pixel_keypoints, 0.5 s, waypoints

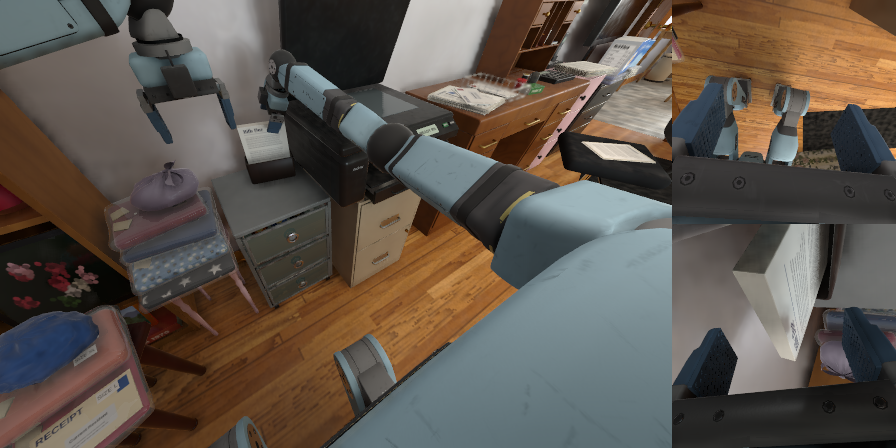R -222 -357 752, -44 43 79, 31 90 -31, 93. L -241 -173 393, 0 69 73, 85 -39 36, 94. Camera 511, 0 -69 -73

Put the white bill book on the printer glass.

R440317563430347553436378552 L324220501
